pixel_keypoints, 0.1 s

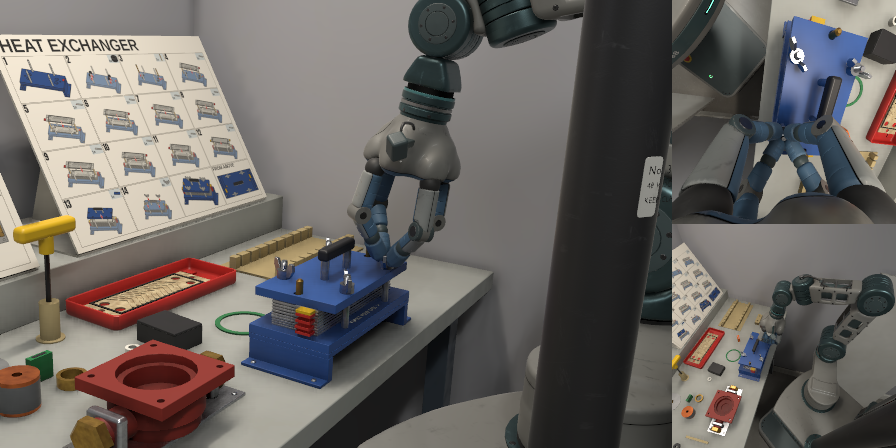R 62 30 906, -23 94 26, -42 -33 84, 10, tips 0 -15 155, 12 0 154, 0 14 155, -12 0 154. Base. Camera 369, 5 -96 -26

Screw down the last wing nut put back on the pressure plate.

R578391500553541503552534496t500503499i496500498m500494497r503500498 B500500500
